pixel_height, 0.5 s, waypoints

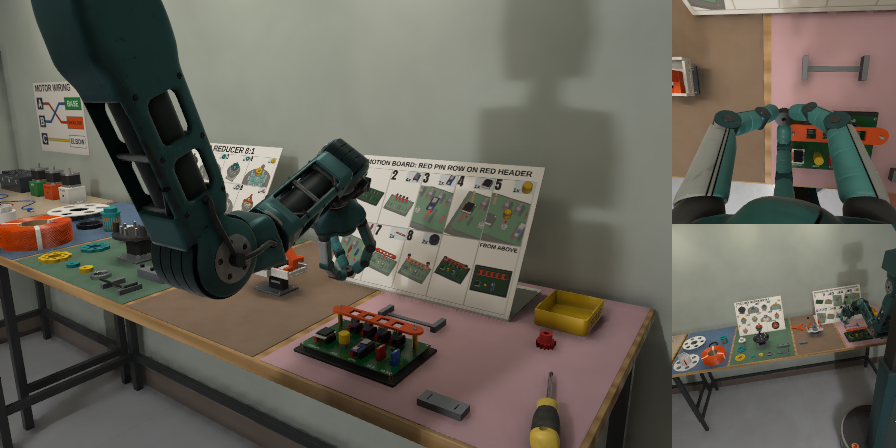R 15 303 910, 17 93 34, 41 25 -88, 16, tips 0 -16 152, 14 8 152, -15 9 152. Base. Camera 414, 0 24 97, 100 2 0

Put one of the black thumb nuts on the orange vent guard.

R347266108499500500485t500510495i487493492m514492492 B471501477
